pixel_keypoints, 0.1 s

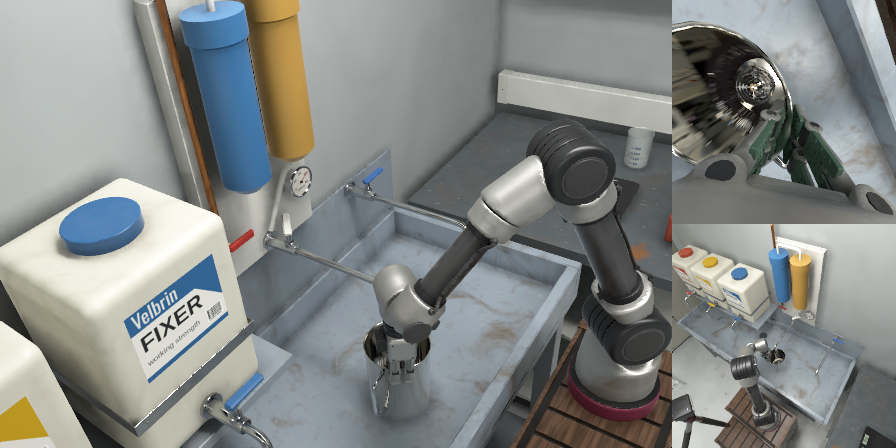R 138 316 1336, 9 78 62, 7 62 -78, 10. Camera 1975, -10 -81 -58

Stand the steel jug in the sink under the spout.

R562665501564715499565727504
